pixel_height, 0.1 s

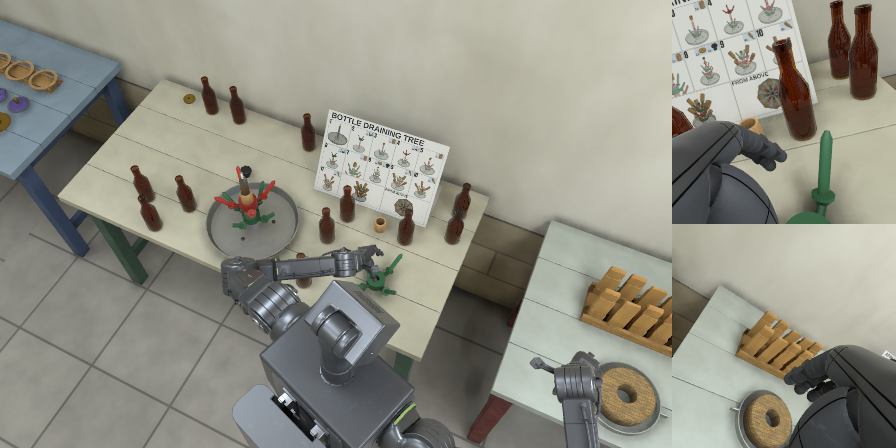R 496 1291 432, 0 100 0, 70 0 71, 81, tips 13 -10 103, 18 89 104, 3 90 105, -11 90 102, -24 88 86. L 104 1616 886, 42 91 -9, -20 -1 -98, 81, tips 13 8 104, 20 -86 105, 5 -87 105, -9 -34 55, -18 -33 49. Base. Camera 1727, -1 84 54, 100 1 0

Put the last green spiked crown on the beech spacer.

R568374436 L375273061500500500496t500495501i500502500m500503500l500500499 B500500500
